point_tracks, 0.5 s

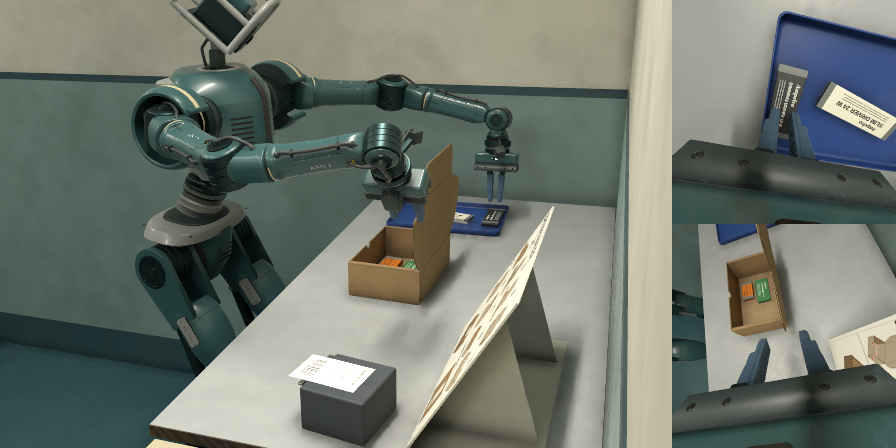R 133 -20 1449, 27 52 81, 92 10 -37, 41. L 426 -72 2075, 0 97 22, -94 -8 34, 14. Base. Camera 699, -3 -94 -33
0: (393.0, 175.5, 1.352)
1: (390.9, 210.6, 1.461)
2: (421.8, 213.8, 1.438)
10: (496.3, 151.5, 2.048)
11: (487.7, 195.7, 2.081)
12: (500.5, 196.6, 2.069)
base: (0.000, 0.000, 0.000)

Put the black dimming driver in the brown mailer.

0: (393.0, 175.5, 1.352)
1: (390.9, 210.7, 1.461)
2: (421.9, 213.8, 1.438)
10: (496.3, 168.3, 2.058)
11: (487.7, 211.9, 2.091)
12: (500.4, 212.9, 2.079)
